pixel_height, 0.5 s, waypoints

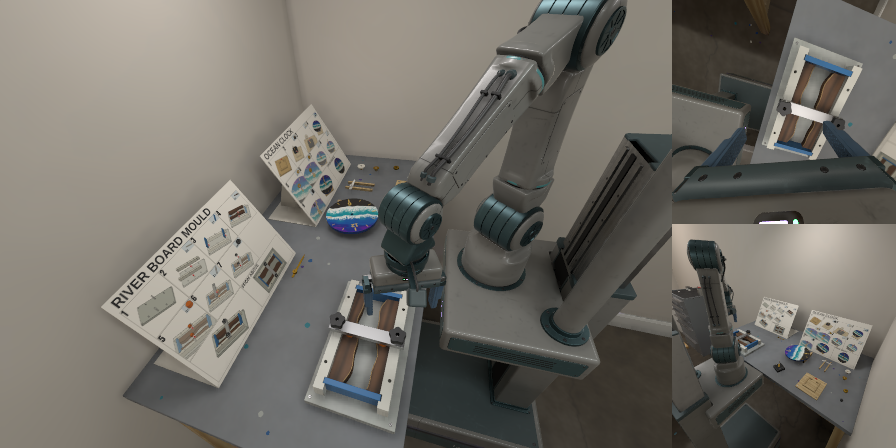R 78 504 328, 0 100 0, -100 -1 -8, 110. Base. Camera 704, -6 66 75, 100 9 0

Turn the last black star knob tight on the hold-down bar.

done
